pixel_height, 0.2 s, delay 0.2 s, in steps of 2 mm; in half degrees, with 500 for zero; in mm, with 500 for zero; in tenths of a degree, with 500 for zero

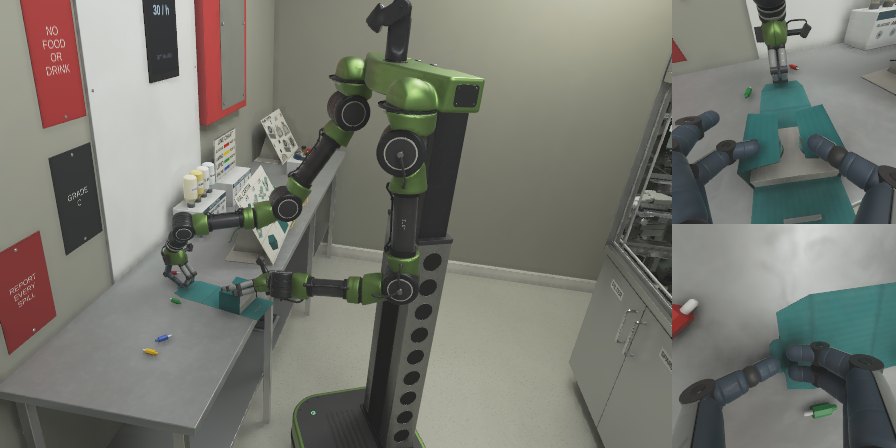R -469 924 1432, 20 98 -8, 90 -22 -37, 6, tips 0 -12 129, 12 11 131, -12 11 131. L -253 854 1344, -83 41 37, 47 17 87, 66, tips 0 31 129, 12 -74 140, -12 -30 130. Base. Camera 1780, 3 41 91, 100 -7 0

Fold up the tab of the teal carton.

R181284429499500497501t500500500i500500500m500500501 L239286460500500499499t500500501i500500500 B500500500
